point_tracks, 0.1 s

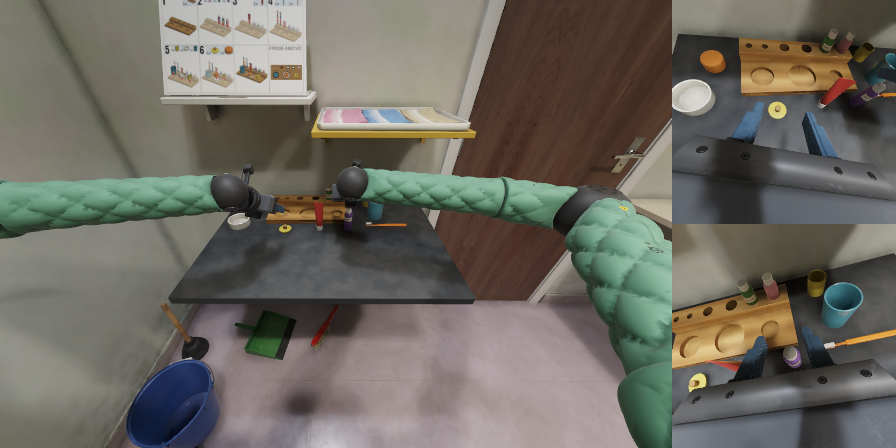R 45 -89 797, 0 8 100, 100 0 0, 50. L -206 -52 726, 21 10 97, 96 17 -23, 55. Base. Head 0 34. Camera 513, 0 -82 -57
0: (349.7, 190.6, 0.677)
1: (337.7, 198.1, 0.797)
2: (357.3, 198.1, 0.797)
10: (249.8, 199.6, 0.610)
11: (281.8, 208.8, 0.718)
12: (261.2, 205.3, 0.735)
base: (0.000, 0.000, 0.000)
head: (0.000, 0.602)

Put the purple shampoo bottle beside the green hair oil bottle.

0: (350.7, 193.2, 0.675)
1: (338.6, 200.4, 0.795)
2: (358.3, 200.4, 0.794)
10: (249.8, 199.7, 0.610)
11: (281.8, 208.8, 0.718)
12: (261.1, 205.3, 0.735)
